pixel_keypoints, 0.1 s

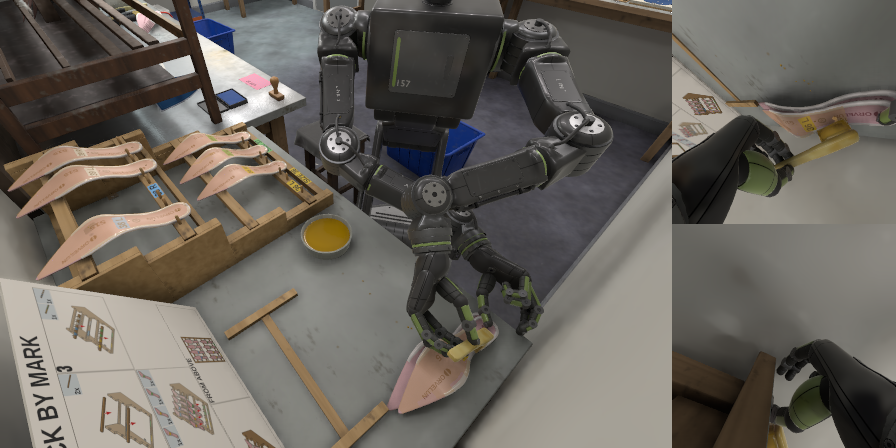R 306 180 598, -24 85 -47, 96 15 -24, 40, tips 14 19 125, 23 74 126, 6 75 125, -10 40 66, -22 39 60. L 197 173 492, 59 71 -39, 64 -70 -30, 3, tips 14 -41 123, 21 -57 126, 4 -60 125, -14 -61 122, -28 -65 110. Base. Camera 1387, -1 -67 -75

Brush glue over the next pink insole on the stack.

R665559505646643508685654505t512499500m500500500r500500500l500500500 L563587465622678463612689461t505481492i499513495m499502499r500504499l500500500 B500500500
